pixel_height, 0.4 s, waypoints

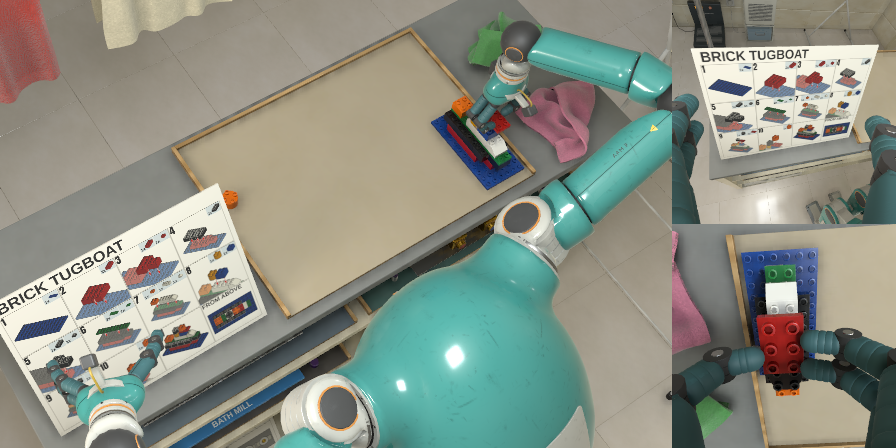R 390 1589 1116, -1 100 -1, -84 -1 -55, 25, tips 0 -23 130, 12 19 131, -12 19 130. L -254 1341 518, -22 58 78, 93 -11 35, 126, tips 0 75 145, 12 -74 147, -12 -74 147. Base. Camera 1720, 4 87 48, 100 -5 0

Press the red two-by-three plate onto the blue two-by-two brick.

R491124112500500500485t500505497i500496498m500496498 L106356379500499500500 B500500500
